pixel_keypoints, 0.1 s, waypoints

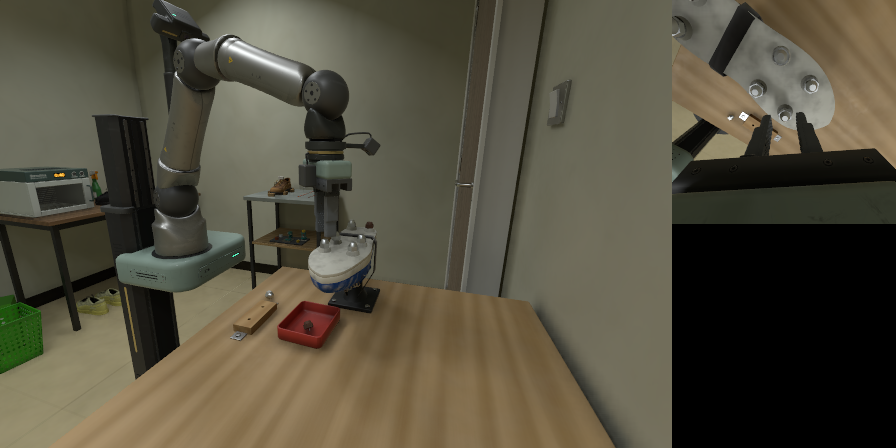R -19 6 553, -1 97 25, 43 23 -87, 30. Base. Camera 348, 1 -97 -25

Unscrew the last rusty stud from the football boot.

R505390561499481555510489560 B500499500
